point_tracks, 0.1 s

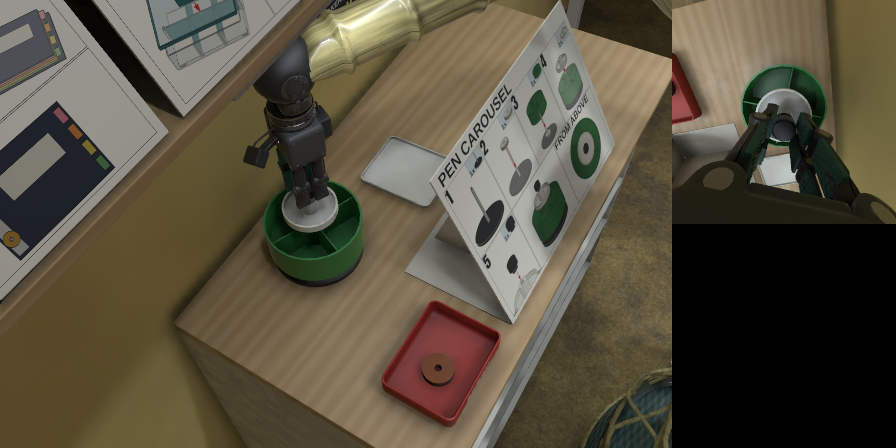R -46 -59 1061, 9 58 81, -47 -69 55, 27. Camera 1001, -9 -57 -81
0: (293.9, 128.6, 0.963)
1: (311.6, 193.9, 1.048)
2: (297.6, 173.4, 1.073)

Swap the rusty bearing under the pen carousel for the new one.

0: (292.9, 129.5, 0.963)
1: (304.4, 194.3, 1.049)
2: (303.7, 173.9, 1.072)
